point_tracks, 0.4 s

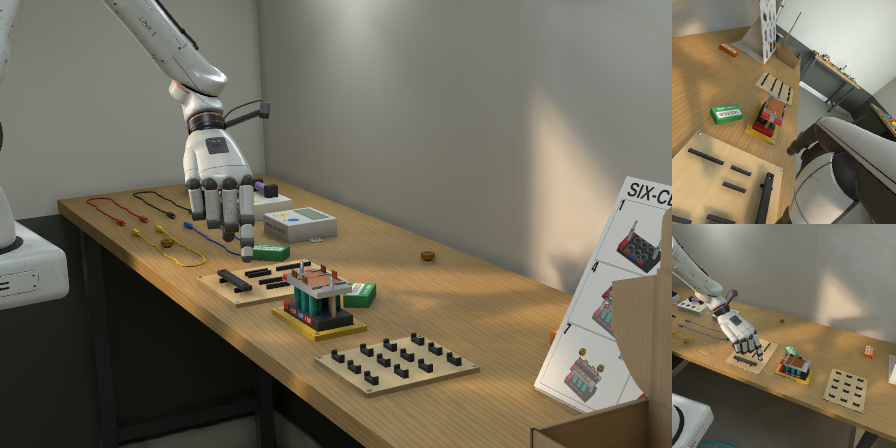R -167 30 1900, 6 97 23, 28 20 -94, 94, tips 21 -12 176, 21 144 177, 9 62 105, -14 57 93, -31 56 84. Camera 567, -3 -97 -24
0: (230.6, 171.3, 1.873)
1: (230.0, 233.6, 1.954)
2: (243.4, 248.3, 1.847)
3: (0.021, -0.012, 0.176)
4: (0.021, 0.144, 0.177)
5: (0.009, 0.062, 0.105)
6: (-0.014, 0.057, 0.093)
7: (-0.031, 0.056, 0.084)

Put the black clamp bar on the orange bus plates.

0: (227.4, 184.2, 1.891)
1: (220.0, 245.5, 1.970)
2: (244.4, 260.2, 1.871)
4: (0.021, 0.145, 0.177)
7: (-0.030, 0.056, 0.085)
